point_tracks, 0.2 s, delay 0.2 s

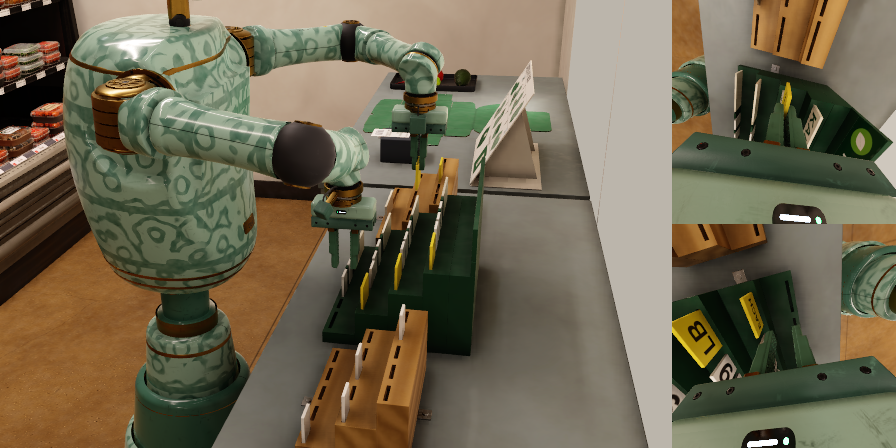R 16 68 1478, 2 92 40, -98 -6 19, 24. L 174 -128 1696, 1 92 40, 98 7 -19, 4. Base. Camera 778, -1 -92 -39
0: (342.8, 199.1, 1.431)
1: (355.4, 260.5, 1.474)
2: (332.0, 258.8, 1.482)
10: (419.1, 107.2, 1.648)
11: (423.1, 162.9, 1.694)
12: (411.8, 162.3, 1.698)
base: (0.000, 0.000, 0.000)

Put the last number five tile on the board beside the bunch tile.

0: (343.4, 214.2, 1.346)
1: (356.4, 279.1, 1.389)
2: (331.6, 277.1, 1.397)
10: (398.4, 129.1, 1.582)
11: (402.2, 186.4, 1.628)
12: (392.4, 185.8, 1.631)
